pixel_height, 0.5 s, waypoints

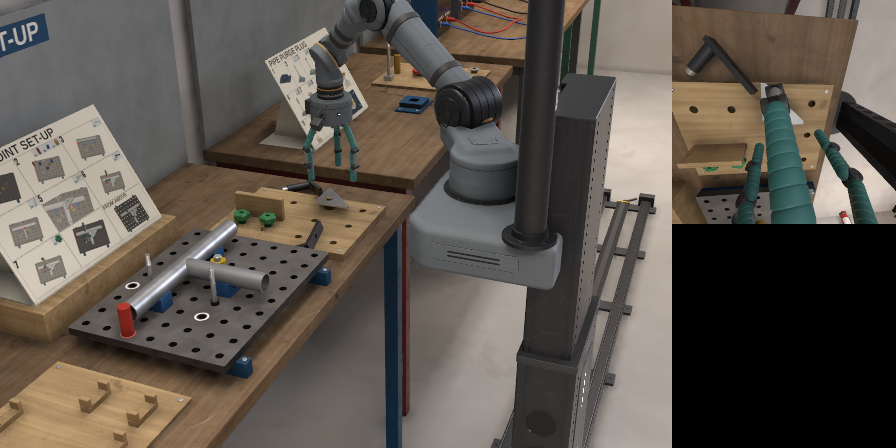R -34 823 1927, 1 100 1, 94 -1 35, 104. Base. Camera 917, -2 45 89, 100 4 0

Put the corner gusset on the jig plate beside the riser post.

R333195029500498500500 B500500500
